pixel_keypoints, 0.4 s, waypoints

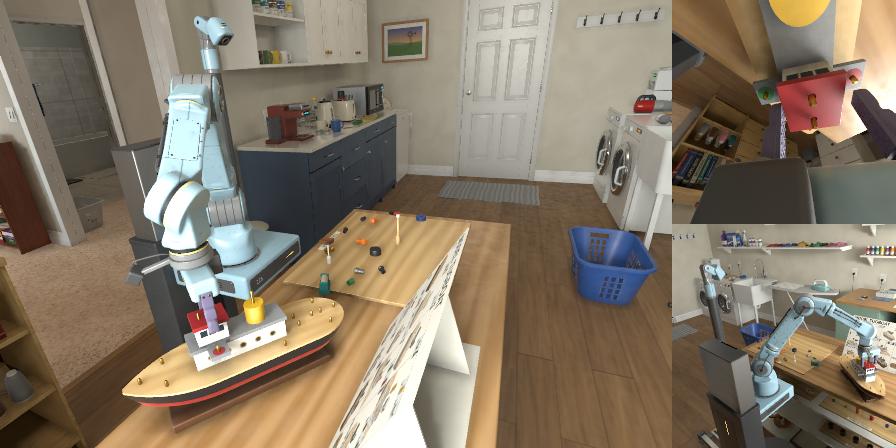R -235 144 666, 7 92 39, 50 31 -81, 63. Base. Camera 1390, -6 -92 -39

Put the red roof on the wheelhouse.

R353516498 B500500500
